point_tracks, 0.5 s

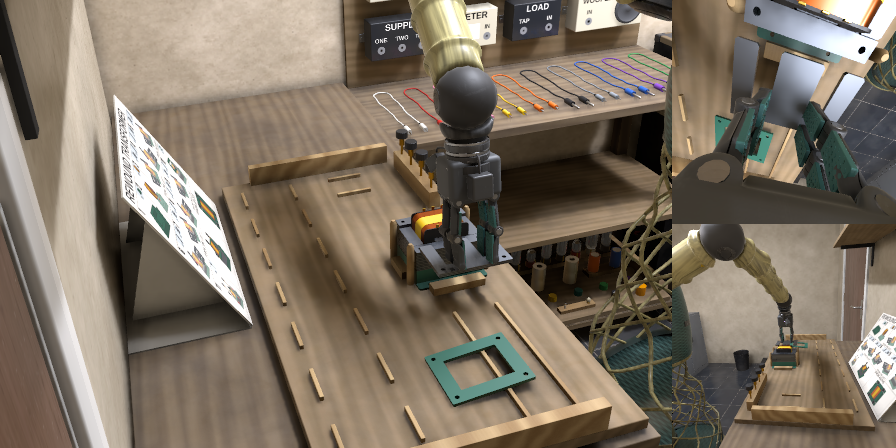R 203 39 1118, 10 93 34, 96 -18 22, 39. Camera 728, -5 -86 -51
0: (467.3, 172.6, 1.076)
1: (452.3, 252.9, 1.111)
2: (488.7, 245.3, 1.124)

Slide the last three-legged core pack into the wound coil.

0: (467.5, 177.1, 1.080)
1: (455.1, 256.2, 1.117)
2: (485.3, 249.9, 1.127)
